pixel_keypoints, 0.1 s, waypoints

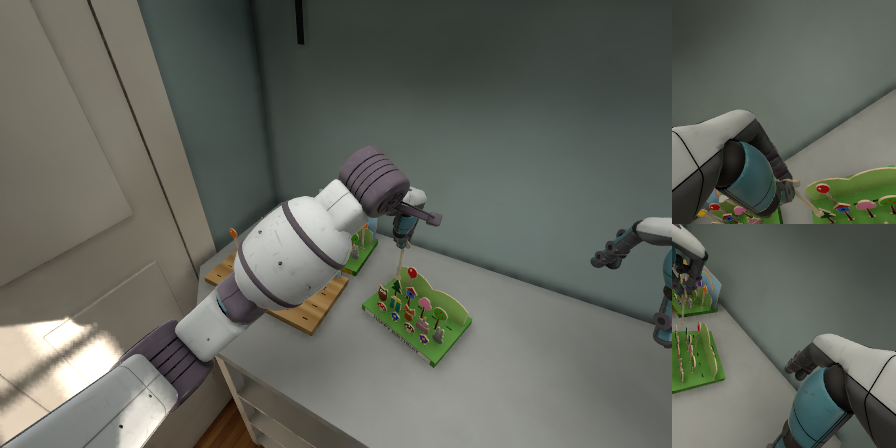R 444 102 462, 0 80 61, 13 -60 79, 119, tips 21 -14 152, 30 130 154, 6 130 155. L 149 31 679, 7 72 69, -51 62 -60, 0, tips 21 -47 153, 25 -65 155, 9 -55 79. Base. Head 7 37. Camera 685, 0 -79 -61

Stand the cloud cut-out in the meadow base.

R847507501826661501767552501 L600477514590542512593533512t501489497i502513495m500500500 B500500500 E499500
